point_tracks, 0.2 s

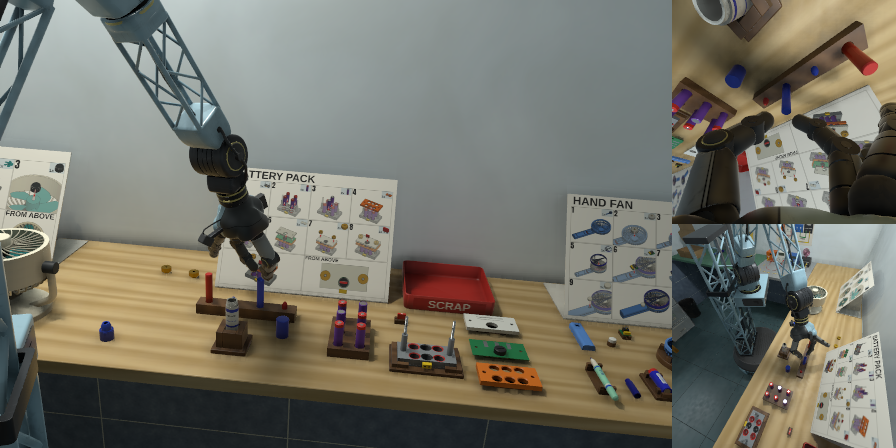R -166 92 1239, 19 80 57, -70 -29 65, 24, tips 0 -26 175, 30 122 159, 0 21 177, -30 123 159. Camera 654, 6 -93 -35
0: (241.6, 221.0, 1.170)
1: (263.9, 269.4, 1.224)
2: (251.3, 262.5, 1.253)
3: (0.000, -0.026, 0.175)
4: (0.030, 0.122, 0.159)
5: (0.000, 0.021, 0.177)
6: (-0.030, 0.123, 0.159)

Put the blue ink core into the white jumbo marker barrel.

0: (242.2, 229.8, 1.181)
1: (264.4, 277.2, 1.235)
2: (251.9, 270.2, 1.263)
3: (0.000, -0.027, 0.176)
4: (0.030, 0.125, 0.157)
5: (0.000, 0.024, 0.178)
6: (-0.030, 0.125, 0.157)
